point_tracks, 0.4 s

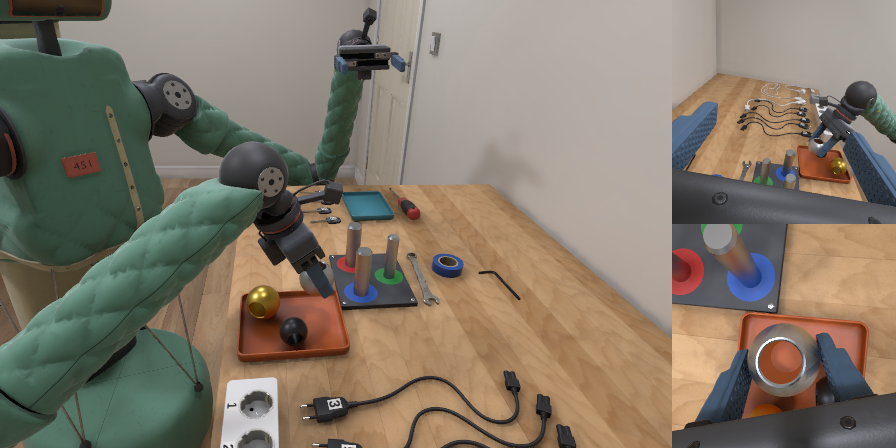R -31 86 679, 36 71 60, 44 43 -79, 55. L 77 -326 884, 15 53 -84, -99 8 -12, 110. Camera 481, 5 -88 -46
0: (282.9, 223.2, 0.608)
1: (306.6, 264.8, 0.709)
2: (325.8, 290.1, 0.650)
10: (360.6, 54.7, 0.984)
11: (341.2, 67.2, 0.876)
12: (402.5, 64.8, 0.892)

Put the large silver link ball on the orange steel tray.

0: (283.9, 238.0, 0.619)
1: (307.8, 278.6, 0.717)
2: (324.2, 301.1, 0.665)
10: (360.5, 54.6, 0.984)
11: (341.1, 67.1, 0.876)
12: (402.3, 64.6, 0.892)
